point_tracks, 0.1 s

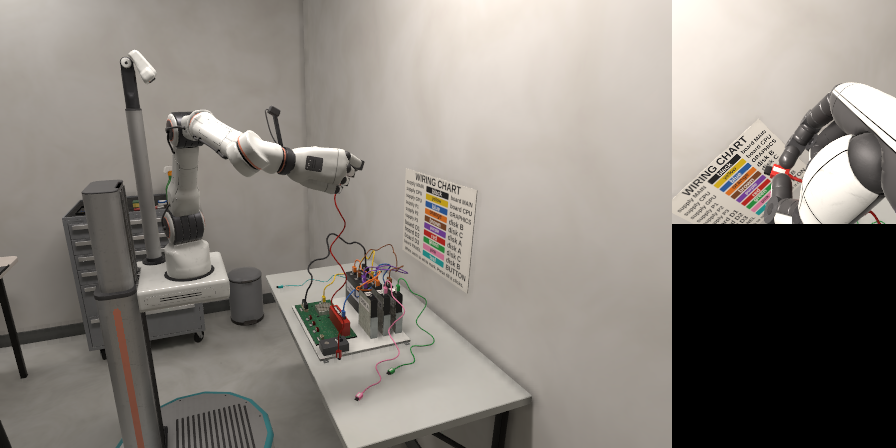R 24 -153 1124, 36 2 93, 92 14 -36, 0, tips 25 50 155, 26 80 157, 9 64 89, -15 61 79, -31 59 72. Base. Camera 814, -1 -96 -29
0: (327.0, 159.0, 1.012)
1: (340.2, 166.1, 1.128)
2: (347.2, 166.8, 1.121)
3: (0.025, 0.050, 0.155)
4: (0.026, 0.080, 0.157)
5: (0.009, 0.064, 0.089)
6: (-0.015, 0.061, 0.079)
7: (-0.031, 0.059, 0.072)
base: (0.000, 0.000, 0.000)

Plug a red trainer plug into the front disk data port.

0: (324.7, 172.7, 1.010)
1: (339.0, 180.1, 1.124)
2: (345.9, 181.0, 1.117)
3: (0.027, 0.067, 0.147)
4: (0.030, 0.062, 0.146)
6: (-0.014, 0.061, 0.079)
7: (-0.030, 0.059, 0.073)
